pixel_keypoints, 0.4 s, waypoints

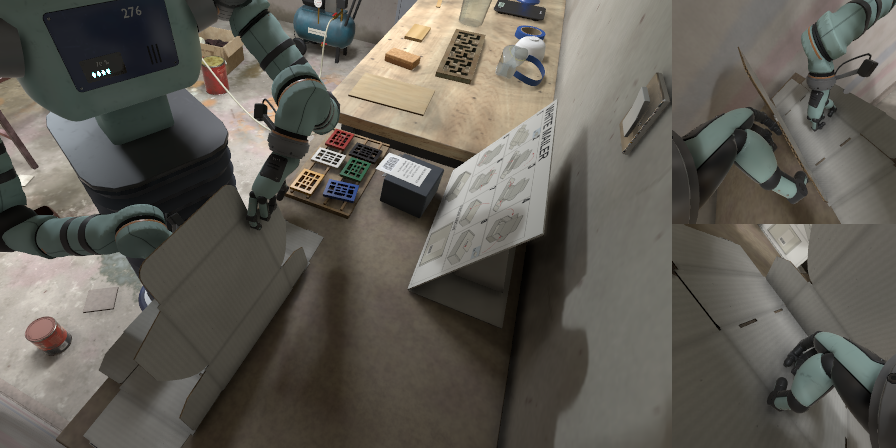R -232 143 749, -4 67 75, 96 24 -16, 9, tips 12 23 86, 15 54 87, 5 37 61. L -116 -21 660, -6 61 79, 41 -70 58, 40, tips 13 -3 98, 13 -76 99, 5 -37 63. Base. Camera 665, 6 -66 -75

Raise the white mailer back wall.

R371560513375608512391615511t502496504i498506504m500500499 L409402528433462521413499517t500500499i501500499m500500499 B500500500
